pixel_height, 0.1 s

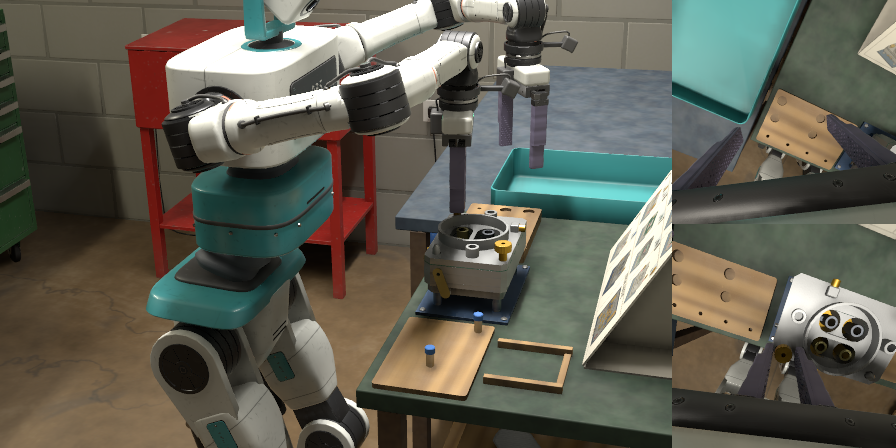R 181 666 1705, 0 100 1, -15 1 -99, 32. L 317 646 1900, 0 100 0, 26 0 -97, 128. Base. Camera 794, -1 38 92, 100 4 0

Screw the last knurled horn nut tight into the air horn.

R457200128500500500468 L519149148 B500500500
